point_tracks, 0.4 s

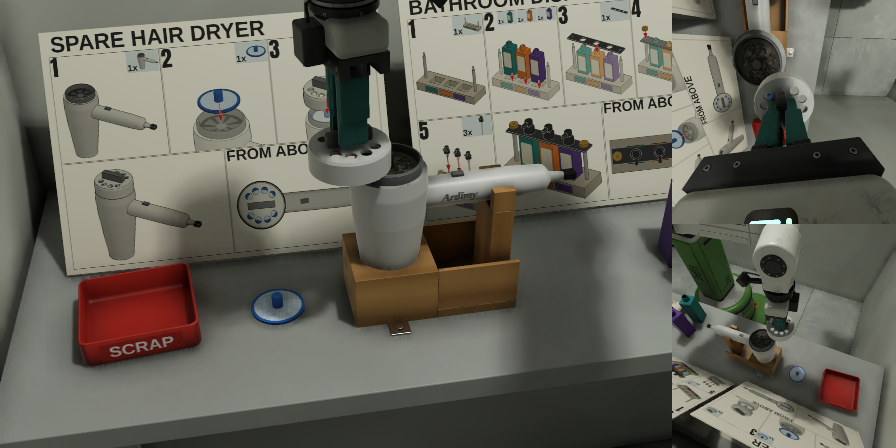R 13 -93 836, 4 83 56, 35 51 -79, 11. Camera 643, -4 -83 -56
0: (343.4, 8.8, 0.769)
1: (342.2, 121.1, 0.848)
2: (353.8, 134.5, 0.824)

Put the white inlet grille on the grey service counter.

0: (300.4, 109.2, 0.771)
1: (306.2, 213.9, 0.847)
2: (309.7, 225.1, 0.830)
